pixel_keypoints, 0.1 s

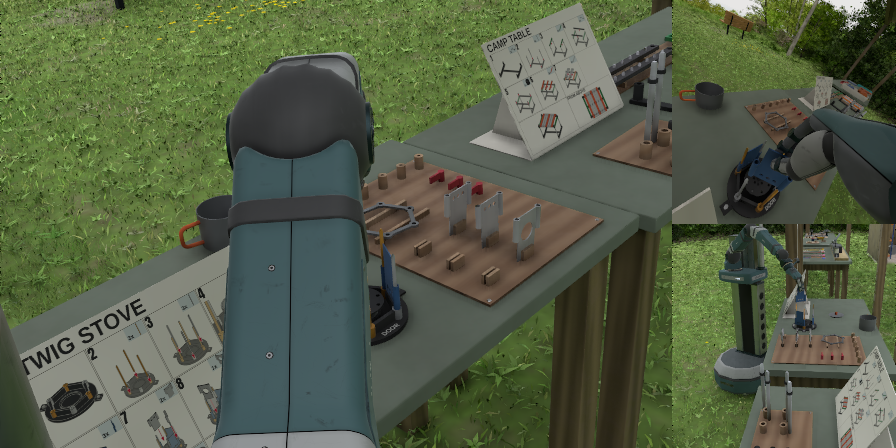R 1 -19 1105, -15 77 62, 36 -54 76, 0, tips 15 40 124, 21 52 125, 4 53 124. Base. Camera 737, -10 -87 -49

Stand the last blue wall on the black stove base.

R512374501497487500502475500t500509497i500495498m500497499 B500500500
